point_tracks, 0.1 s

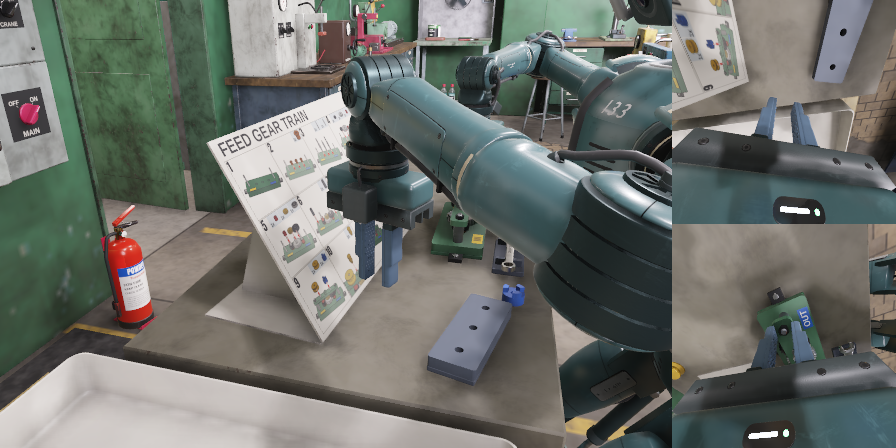R 267 -88 1052, 2 92 39, 88 16 -44, 22. L 49 54 604, 3 92 39, 78 23 -59, 22. Base. Camera 1274, -2 -92 -39
0: (471.9, 120.0, 1.006)
1: (457.0, 177.9, 1.061)
2: (477.5, 180.6, 1.043)
10: (377.7, 170.6, 0.558)
11: (392.3, 275.0, 0.592)
12: (362.7, 265.0, 0.617)
base: (0.000, 0.000, 0.000)

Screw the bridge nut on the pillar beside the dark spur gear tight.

0: (471.8, 120.1, 1.006)
1: (456.8, 179.7, 1.052)
2: (477.3, 179.0, 1.053)
10: (377.7, 171.0, 0.558)
11: (392.4, 275.4, 0.592)
12: (362.7, 265.4, 0.617)
